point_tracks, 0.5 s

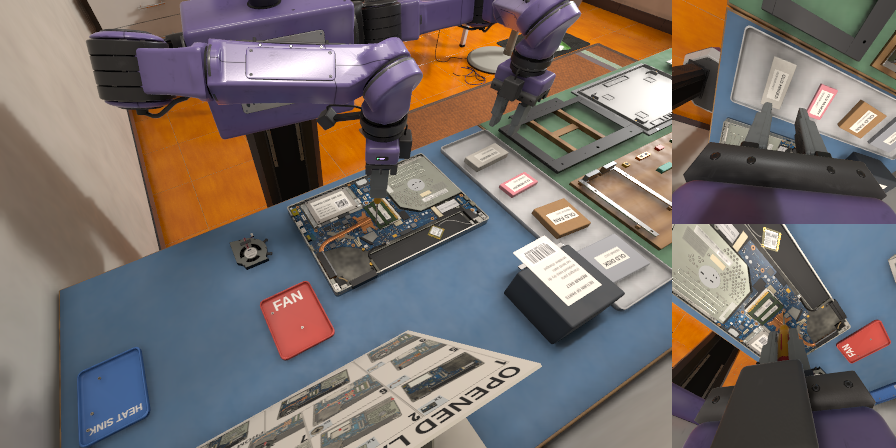R 76 -68 627, 4 62 78, -7 79 -62, 16. L 365 -217 750, 4 62 79, 64 59 -49, 34. Base. Camera 1390, -4 -62 -78
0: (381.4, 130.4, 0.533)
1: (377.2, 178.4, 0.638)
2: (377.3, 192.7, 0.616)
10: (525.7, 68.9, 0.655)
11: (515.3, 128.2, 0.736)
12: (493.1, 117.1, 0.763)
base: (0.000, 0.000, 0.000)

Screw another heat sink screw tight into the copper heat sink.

0: (381.2, 135.6, 0.539)
1: (377.6, 185.3, 0.640)
2: (376.7, 193.3, 0.627)
10: (525.7, 68.9, 0.655)
11: (515.3, 128.3, 0.736)
12: (493.1, 117.2, 0.763)
